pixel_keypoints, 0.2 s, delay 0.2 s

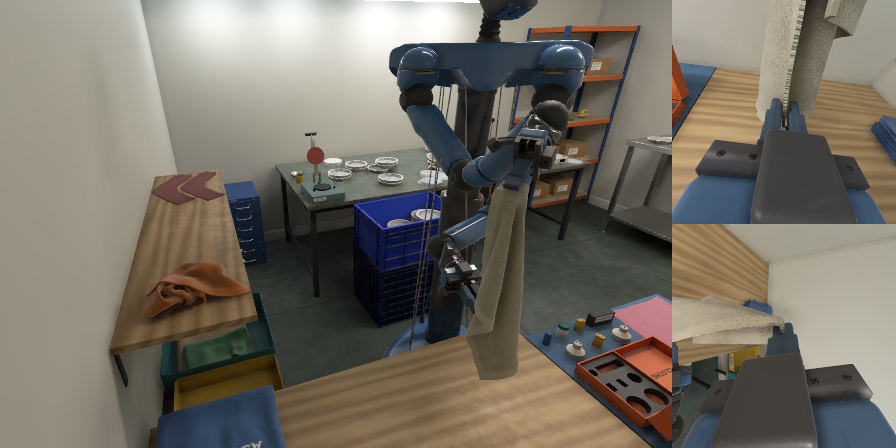R 343 -73 714, -56 72 -42, -30 -65 -70, 3. L 353 205 907, 21 61 -76, -98 11 -18, 13. Base. Camera 1676, -2 -90 -44

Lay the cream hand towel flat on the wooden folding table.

R695385500674447497674437503 L621574504634631510646629508 B500500500
